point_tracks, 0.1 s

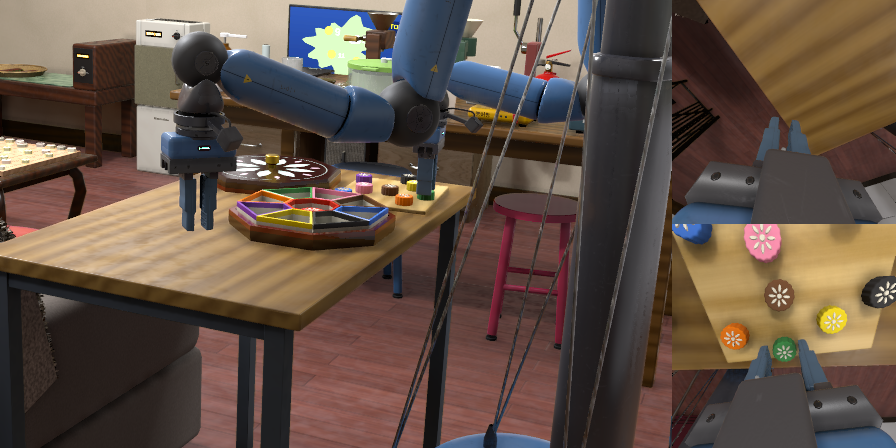R 177 -75 2014, -5 96 26, 23 -24 94, 40. L -194 -5 1435, -5 96 26, 91 -6 41, 16. Base. Camera 480, 5 -96 -26
0: (429.3, 124.6, 1.983)
1: (422.8, 188.2, 1.986)
2: (427.3, 181.9, 2.042)
10: (197.9, 134.7, 1.404)
11: (209.1, 218.4, 1.443)
12: (184.2, 220.0, 1.428)
base: (0.000, 0.000, 0.000)

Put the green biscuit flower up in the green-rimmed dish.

0: (429.1, 128.3, 1.985)
1: (422.5, 191.9, 1.988)
2: (427.0, 185.4, 2.044)
10: (197.9, 134.7, 1.404)
11: (209.1, 218.4, 1.443)
12: (184.1, 220.0, 1.428)
